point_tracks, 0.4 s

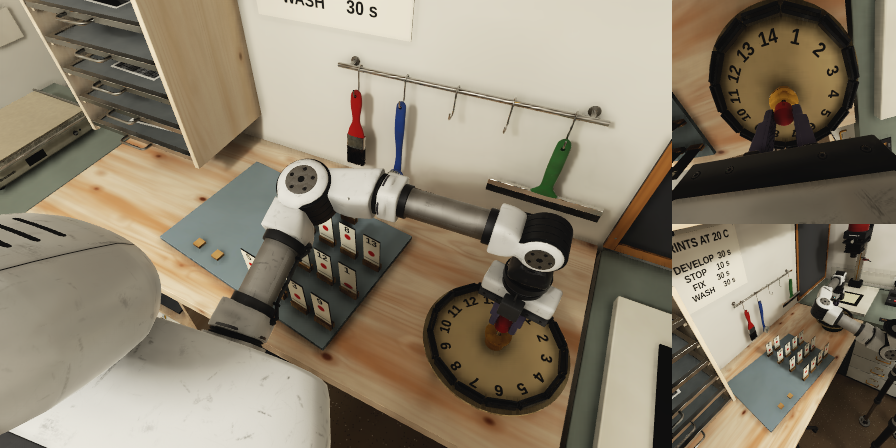R 300 175 747, 5 67 74, 80 42 -43, 24. Base. Camera 844, -5 -67 -74
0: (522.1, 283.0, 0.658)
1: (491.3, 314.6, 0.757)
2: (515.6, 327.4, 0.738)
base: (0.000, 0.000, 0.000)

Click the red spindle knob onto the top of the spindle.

0: (520.3, 285.3, 0.664)
1: (496.5, 319.9, 0.757)
2: (507.3, 325.6, 0.748)
